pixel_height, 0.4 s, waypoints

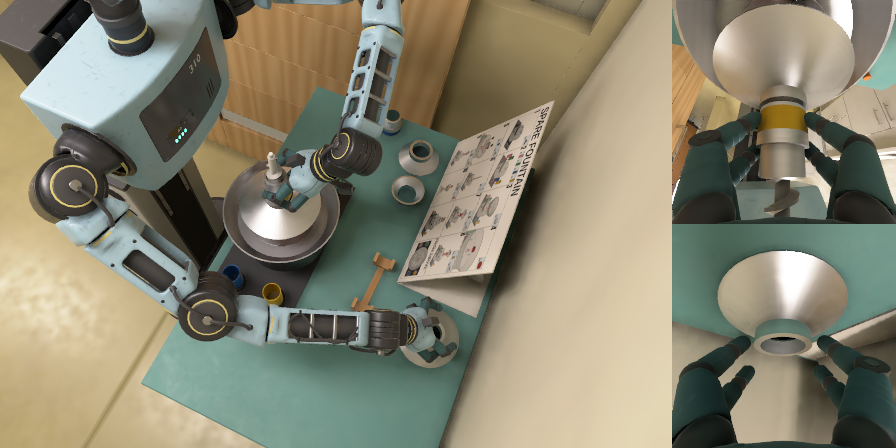R 231 1092 246, 62 77 17, -27 0 96, 69, tips 19 -42 131, 19 43 131, -19 42 131, -19 -42 131. L -99 895 483, -65 75 12, -18 0 -98, 41, tips 19 27 130, 19 -30 131, -19 -29 131, -19 27 131. Base. Camera 1143, 1 91 41, 100 -1 0

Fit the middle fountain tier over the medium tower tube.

R436329051500500500501t500501500i500500500m500500500r500500500 L277186244499500501485t500479493i501534487m501533488r501469488 B500500500
